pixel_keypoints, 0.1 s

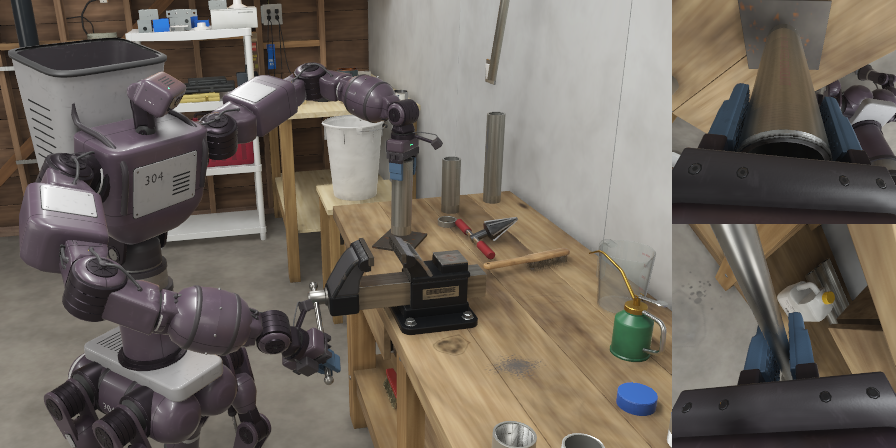R -10 301 1419, 67 49 56, 74 -49 -45, 12. L 192 -147 1905, 3 93 36, -58 31 -75, 60. Camera 1613, -3 -93 -36

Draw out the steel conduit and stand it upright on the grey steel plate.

R454675500491710498497704502 L566358498558425500571415496
